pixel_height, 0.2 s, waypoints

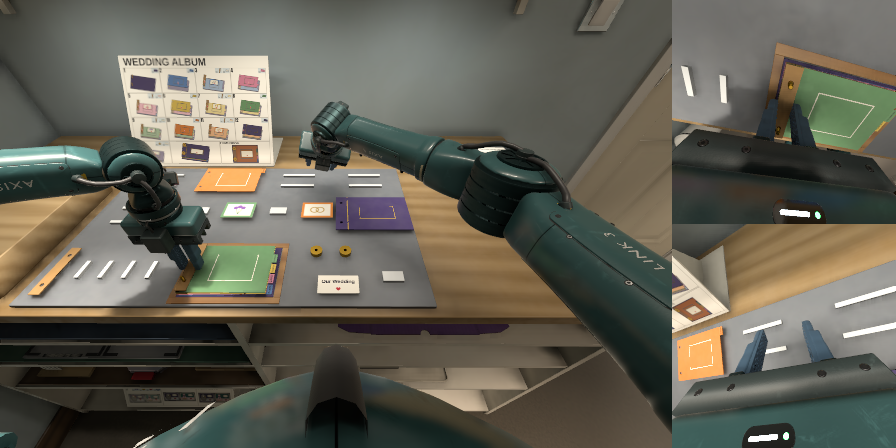R -40 358 599, -16 75 64, 98 21 -1, 50. L -276 395 307, -1 100 -1, 100 1 0, 19. Base. Head 0 44. Camera 434, 0 69 72, 100 0 0

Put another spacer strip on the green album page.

R320162076 L189262037500500500510 E499500
